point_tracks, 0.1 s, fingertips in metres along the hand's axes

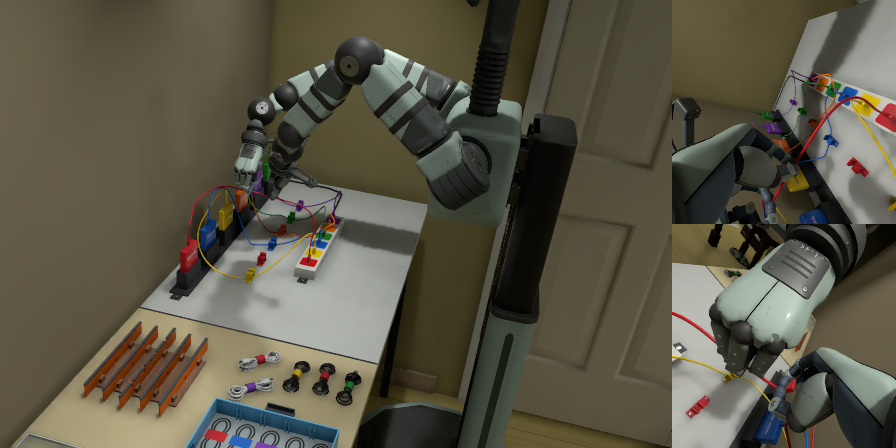R -212 -77 1706, -9 88 46, -25 43 -87, 0, tips 15 33 90, 16 44 91, 6 38 52, -8 36 47. L -151 -70 1704, -42 78 47, -18 44 -88, 0, tips 12 -36 104, 14 -43 105, 5 -37 56, -8 -34 50. Base. Camera 945, 10 -88 -46
0: (250.6, 146.1, 1.650)
1: (250.2, 190.0, 1.715)
2: (247.3, 193.2, 1.697)
3 thumb: (0.015, 0.033, 0.090)
4 index: (0.016, 0.044, 0.091)
5 middle: (0.006, 0.038, 0.052)
6 ring: (-0.008, 0.036, 0.047)
10: (292.3, 154.3, 1.647)
11: (272.4, 196.3, 1.695)
12: (274.5, 192.9, 1.713)
13 thumb: (0.012, -0.036, 0.104)
14 index: (0.014, -0.043, 0.105)
15 middle: (0.005, -0.037, 0.056)
16 ring: (-0.008, -0.034, 0.050)
base: (0.000, 0.000, 0.000)

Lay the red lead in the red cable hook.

0: (253.6, 156.5, 1.677)
1: (253.1, 199.5, 1.741)
2: (250.3, 202.7, 1.724)
3 thumb: (0.015, 0.039, 0.087)
4 index: (0.017, 0.038, 0.088)
10: (295.3, 165.2, 1.667)
11: (275.6, 205.9, 1.718)
12: (278.1, 202.6, 1.735)
13 thumb: (0.014, -0.048, 0.100)
14 index: (0.016, -0.032, 0.100)
15 middle: (0.005, -0.037, 0.054)
16 ring: (-0.008, -0.034, 0.049)
